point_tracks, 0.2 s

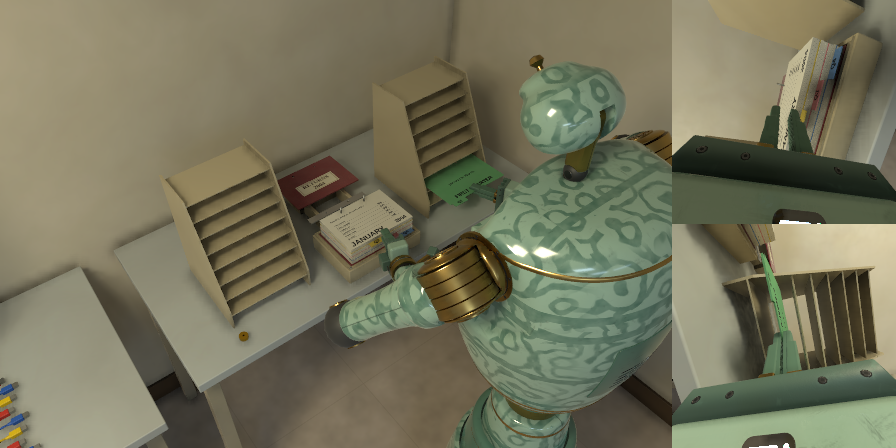R 402 -102 1767, -82 -34 45, -7 -73 -68, 1. L 130 32 1601, -25 -57 78, 14 78 61, 13. Base. Camera 2041, -6 -73 -69
0: (513.8, 201.2, 1.712)
1: (473.8, 190.5, 1.774)
2: (474.4, 185.0, 1.760)
10: (400.2, 263.4, 1.507)
11: (385.4, 239.9, 1.611)
12: (384.2, 230.2, 1.591)
base: (0.000, 0.000, 0.000)

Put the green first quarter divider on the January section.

0: (529.1, 211.7, 1.675)
1: (487.6, 200.2, 1.736)
2: (488.4, 194.8, 1.722)
10: (390.6, 271.8, 1.470)
11: (376.0, 247.6, 1.575)
12: (374.6, 235.2, 1.549)
